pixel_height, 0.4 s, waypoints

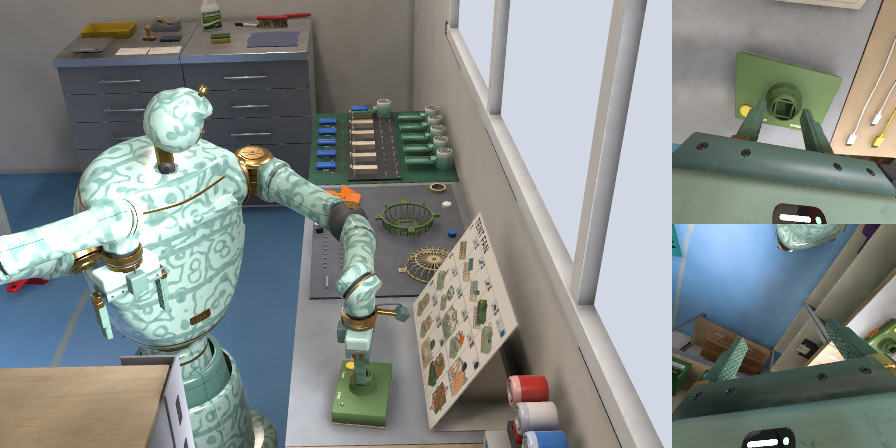R -402 836 1109, 0 100 0, 72 0 69, 110. L 20 1025 1165, 3 100 1, -15 1 -99, 48. Base. Camera 1113, -2 50 86, 100 3 0

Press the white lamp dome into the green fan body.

R135316278 L368340126500478500500 B500500500
